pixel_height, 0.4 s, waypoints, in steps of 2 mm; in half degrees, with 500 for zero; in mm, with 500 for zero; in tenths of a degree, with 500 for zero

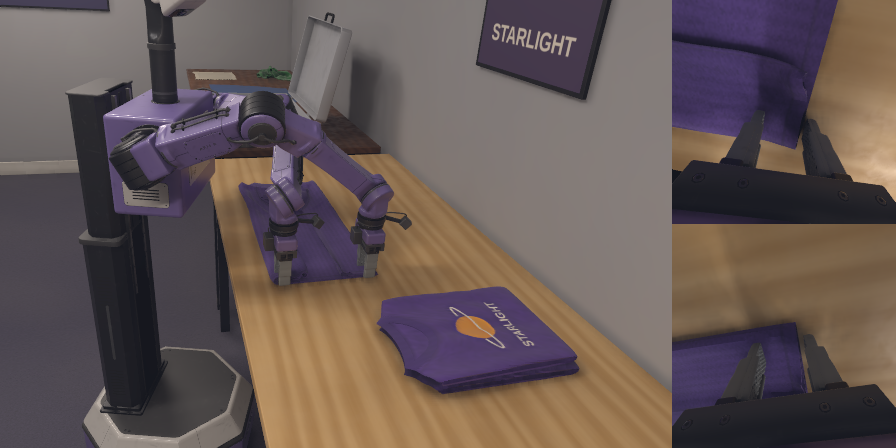R 118 673 1197, -1 100 5, 27 5 -96, 46. L -91 674 1140, -1 100 6, 27 7 -96, 46. Base. Camera 1494, 3 42 91, 100 -6 0

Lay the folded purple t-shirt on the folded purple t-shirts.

R365268407 L281275407499500500500 B500500500
